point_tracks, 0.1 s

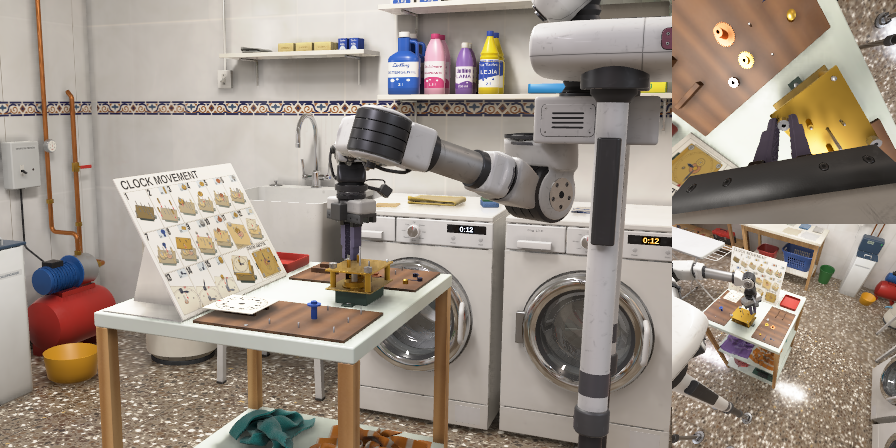R 32 64 1652, 0 99 16, 64 12 -76, 15. Base. Camera 403, 0 -99 -16
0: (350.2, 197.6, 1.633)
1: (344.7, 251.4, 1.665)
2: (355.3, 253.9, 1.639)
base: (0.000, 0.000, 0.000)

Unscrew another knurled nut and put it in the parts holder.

0: (350.6, 197.1, 1.634)
1: (340.7, 251.4, 1.661)
2: (360.2, 252.9, 1.644)
